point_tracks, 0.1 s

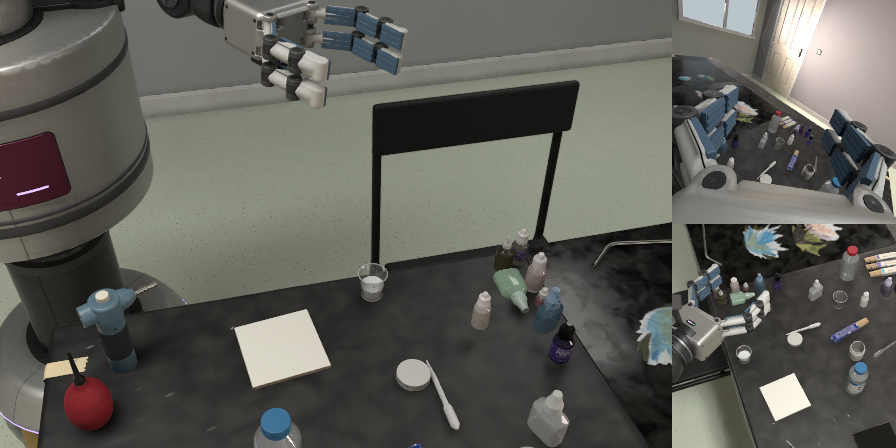R 24 -156 662, 74 49 -46, -66 41 -63, 108. Camera 1299, 0 -76 -65
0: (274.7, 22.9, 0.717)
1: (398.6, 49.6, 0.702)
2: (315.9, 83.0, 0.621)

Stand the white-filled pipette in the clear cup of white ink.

0: (299.4, 43.4, 0.725)
1: (403.0, 90.8, 0.691)
2: (340.0, 104.5, 0.637)
